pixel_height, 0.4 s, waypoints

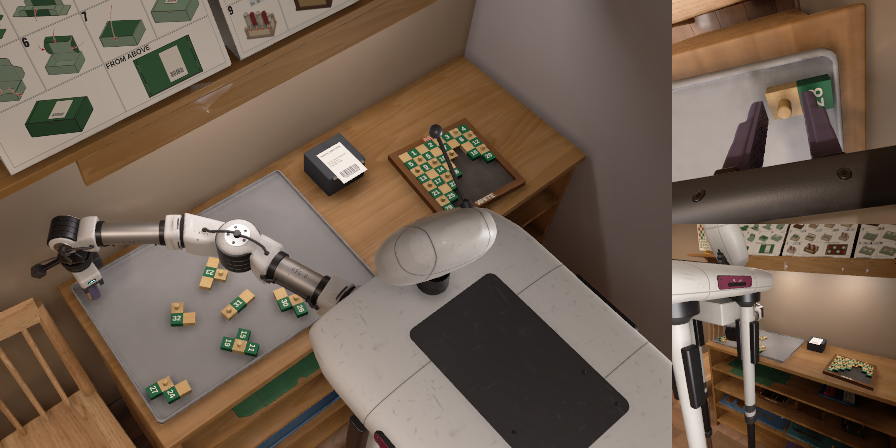R -527 1558 896, 1 100 0, -62 0 79, 31. Base. Camera 1593, 2 82 57, 100 -3 0

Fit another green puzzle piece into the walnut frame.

R090287035500500500471
